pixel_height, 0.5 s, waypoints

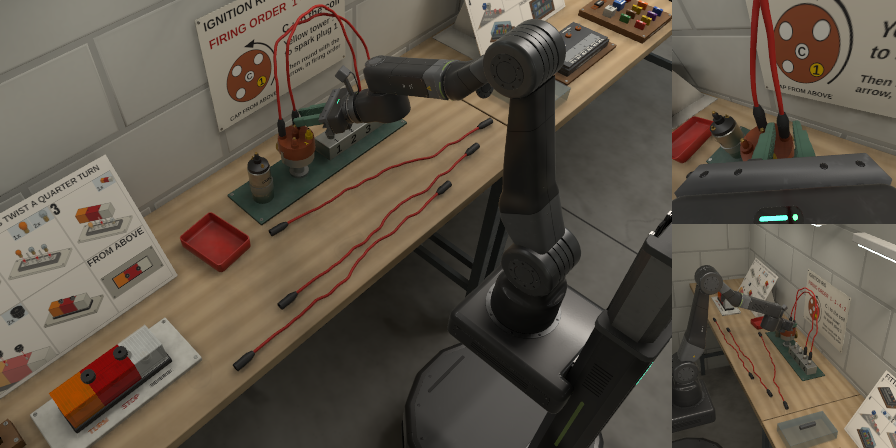R -103 960 1129, -88 39 26, 29 0 96, 24. Base. Camera 1118, -2 77 64, 100 3 0

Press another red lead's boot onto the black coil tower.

R310111183470513495500 B500500500
